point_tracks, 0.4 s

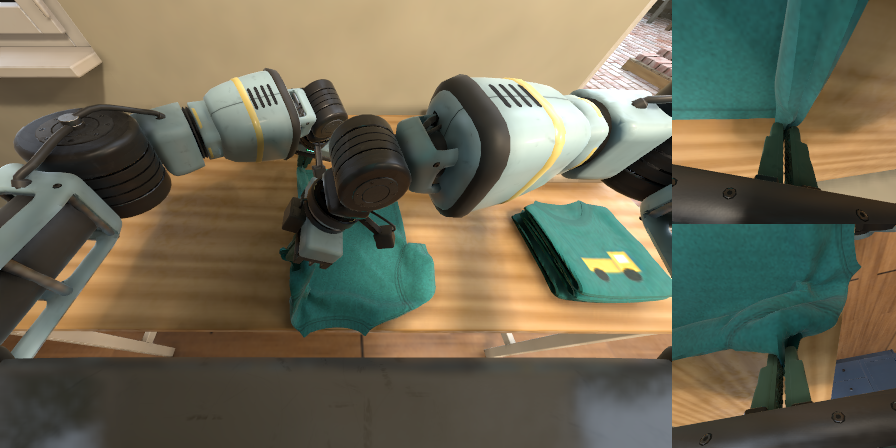R -69 45 372, -48 50 72, 0 82 -57, 5. L -88 -163 592, -31 19 93, -95 -13 -29, 4. Base. Head 0 55. Camera 1239, 0 -57 -82
0: (325.9, 211.7, 0.286)
1: (294.2, 243.7, 0.379)
2: (292.6, 257.1, 0.365)
10: (311.7, 136.3, 0.480)
11: (297.3, 160.2, 0.588)
12: (306.4, 162.2, 0.595)
base: (0.000, 0.000, 0.000)
head: (0.000, 0.960)

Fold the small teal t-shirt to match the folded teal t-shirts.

0: (354.8, 214.7, 0.293)
1: (314.5, 245.4, 0.384)
2: (313.8, 258.2, 0.370)
10: (320.3, 138.8, 0.483)
11: (300.7, 160.2, 0.588)
12: (310.4, 162.8, 0.597)
head: (0.000, 0.958)
